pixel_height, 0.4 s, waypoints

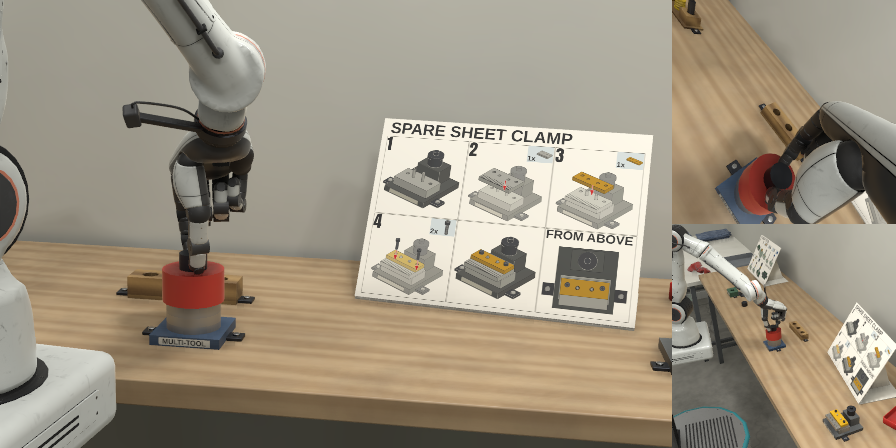R -184 362 1368, 0 100 0, -27 0 96, 18, tips 21 38 176, 22 92 177, 9 64 89, -14 61 80, -31 59 72. Camera 479, 1 23 97, 100 -2 0

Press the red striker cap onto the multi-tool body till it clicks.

R193251119500500500485t500505499i500497499m500499501r500500500l501500500
